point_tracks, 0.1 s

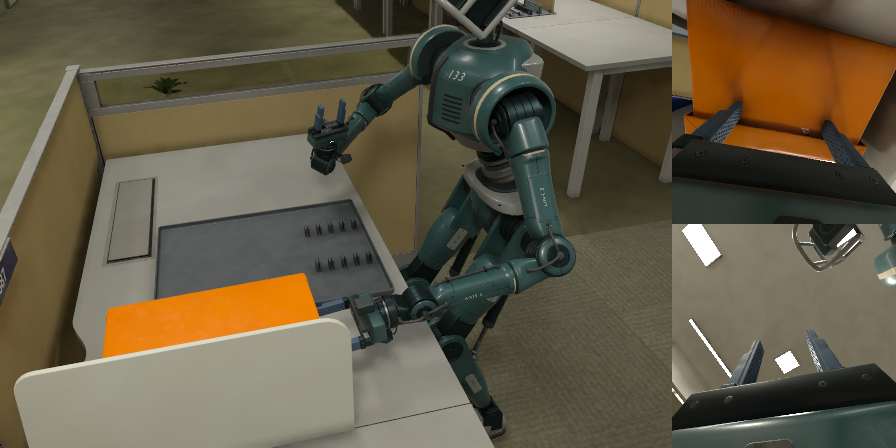R -12 -325 1694, 13 -68 -73, 84 -31 44, 60. L -29 216 1233, -96 25 -12, 24 49 -84, 110. Base. Camera 949, -4 -85 -53
0: (325.6, 139.3, 1.781)
1: (318.5, 109.1, 1.677)
2: (342.8, 102.5, 1.712)
10: (377.3, 313.8, 1.247)
11: (328.1, 351.4, 1.178)
12: (314.1, 310.2, 1.287)
base: (0.000, 0.000, 0.000)

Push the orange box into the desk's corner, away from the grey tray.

0: (325.4, 139.4, 1.782)
1: (318.2, 109.2, 1.677)
2: (342.5, 102.6, 1.712)
10: (361.2, 318.8, 1.235)
11: (310.6, 357.2, 1.166)
12: (297.8, 315.2, 1.274)
